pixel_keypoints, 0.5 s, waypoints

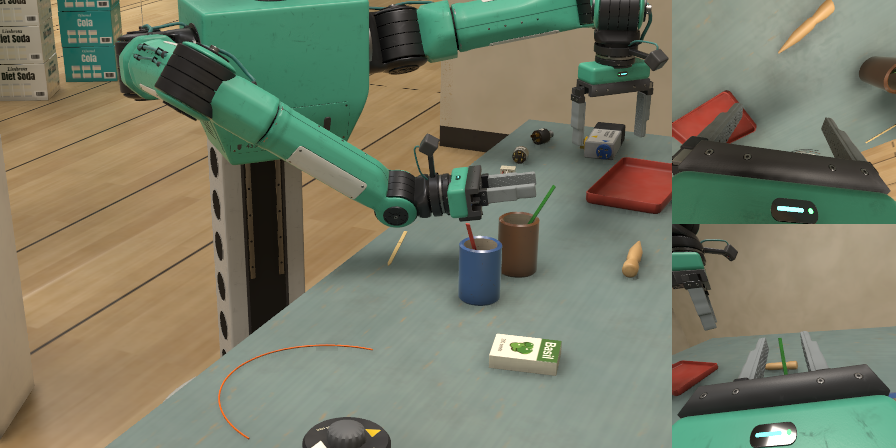R 300 -61 1743, 97 -10 -22, -17 37 -91, 45. L 457 -152 1865, 2 93 37, -94 14 -32, 110. Camera 738, -2 -93 -37

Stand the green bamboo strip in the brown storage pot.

R601449502 L776258500737370500803357500
